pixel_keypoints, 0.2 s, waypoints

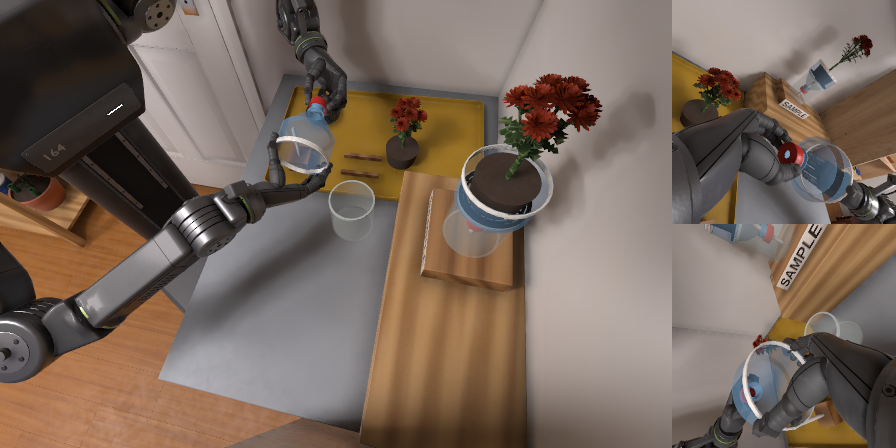R -57 -121 581, 27 -91 30, 81 39 45, 81, tips 13 -14 101, 18 92 102, 3 89 105, -11 86 102, -23 85 87. L -29 -217 617, -28 91 -32, -94 -33 -10, 24, tips 13 -20 105, 20 -57 105, 5 -57 105, -9 -36 47, -18 -35 43. Base. Camera 680, -6 -45 -89

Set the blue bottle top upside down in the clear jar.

R444487499442370499489411499t498515503i499485504m501486501r501495501l500501500 L501247500474315500490324497t500475491i498513496m500511496r500500500l501501500 B500500500
